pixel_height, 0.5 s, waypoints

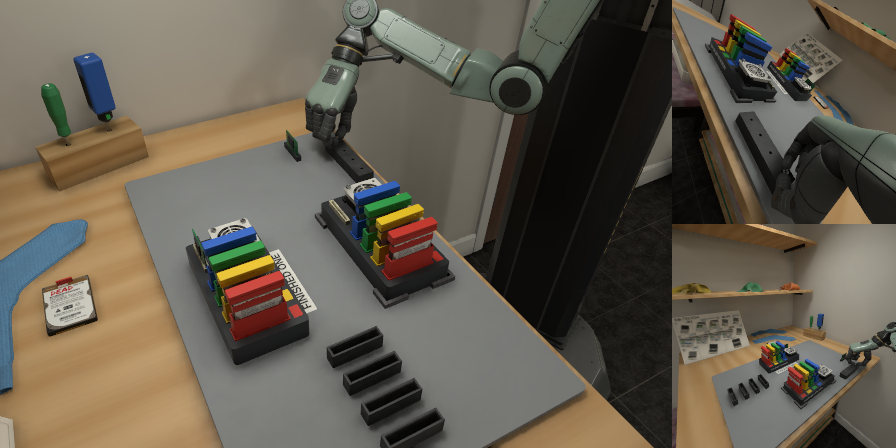R -3 616 981, -3 100 -4, -53 -5 -84, 0, tips 22 41 128, 25 65 130, 8 52 86, -13 49 76. Base. Camera 649, 0 65 76, 100 0 0

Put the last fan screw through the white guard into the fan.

R333136048t500503499i500498499m500501497r500501497 B500500500
